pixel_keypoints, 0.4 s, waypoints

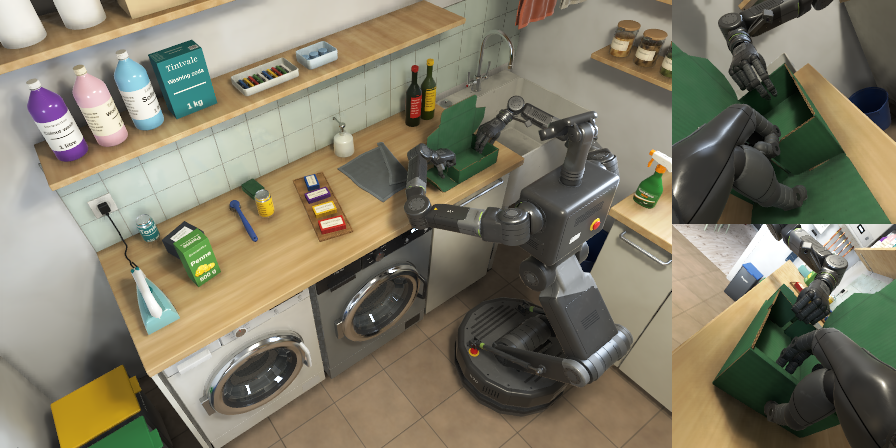R 647 -329 2142, -25 75 62, -78 22 -58, 42, tips 15 17 124, 24 74 125, 6 74 125, -10 40 66, -22 39 59. L 485 -230 2079, 36 54 76, -76 64 -9, 19, tips 15 -7 124, 21 -43 63, 5 -40 64, -10 -37 59, -22 -38 55. Base. Camera 1401, -8 -69 -72

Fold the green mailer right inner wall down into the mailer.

R656338481649372481647375494t503534491i498483496m499484495r500500498l501501498 L607392501608426501616414501t500500500i500500500m500501501r500500500l500500500 B500500499
